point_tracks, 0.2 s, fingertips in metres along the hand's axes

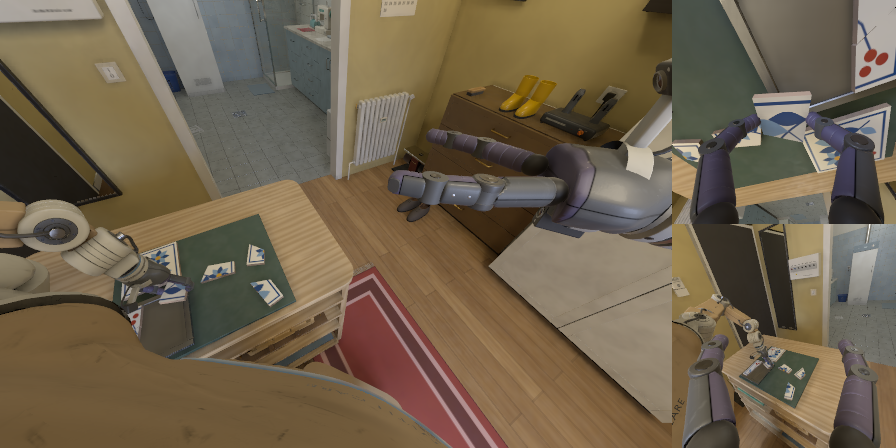R 86 -66 211, -88 -32 36, 47 -51 72, 126, tips 0 -74 146, 0 74 147. L -436 176 601, -4 54 84, -99 10 -11, 52, tips 0 33 146, 0 -35 146. Base. Camera 648, 2 -66 -75
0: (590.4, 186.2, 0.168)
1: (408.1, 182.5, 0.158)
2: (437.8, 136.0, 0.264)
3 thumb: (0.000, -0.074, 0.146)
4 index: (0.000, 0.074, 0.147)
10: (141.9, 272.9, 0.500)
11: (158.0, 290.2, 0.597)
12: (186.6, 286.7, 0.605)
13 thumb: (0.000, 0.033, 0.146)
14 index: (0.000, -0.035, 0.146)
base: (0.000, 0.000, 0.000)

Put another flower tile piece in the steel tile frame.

0: (591.5, 185.9, 0.168)
1: (408.6, 182.0, 0.158)
2: (438.3, 135.5, 0.263)
10: (126.2, 298.6, 0.462)
11: (147.9, 314.5, 0.557)
12: (173.2, 307.5, 0.569)
13 thumb: (0.000, 0.019, 0.143)
14 index: (0.000, -0.014, 0.141)
